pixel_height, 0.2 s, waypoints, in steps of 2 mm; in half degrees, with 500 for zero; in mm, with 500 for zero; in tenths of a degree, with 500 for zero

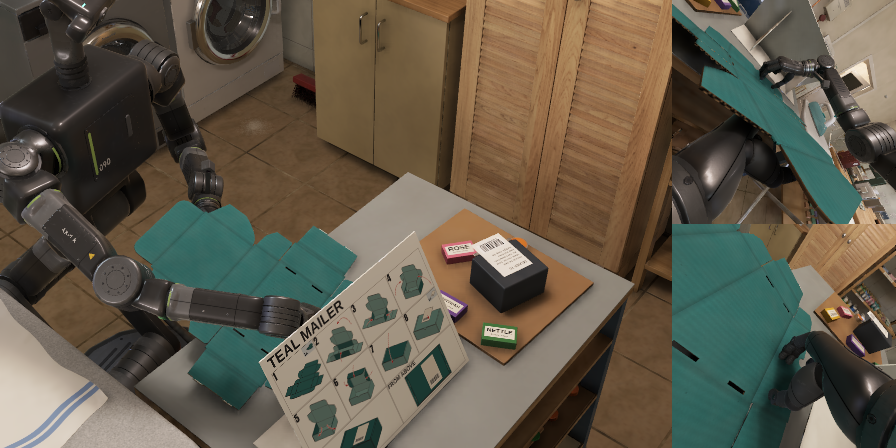R -89 1402 1231, -3 100 2, 44 -1 90, 50, tips 15 14 124, 23 79 125, 6 79 125, -10 41 66, -21 39 60. L -320 1336 1428, -48 0 -88, -86 -19 47, 51, tips 15 -15 124, 24 -81 126, 7 -80 125, -10 -40 66, -21 -39 59. Base. Camera 2279, -1 66 75, 100 1 0

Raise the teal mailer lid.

R299346434499500502501t499503500m500505502r500500500l501500499 L190258462498500497499t500500500i500500500r500500500l500500500 B500500500
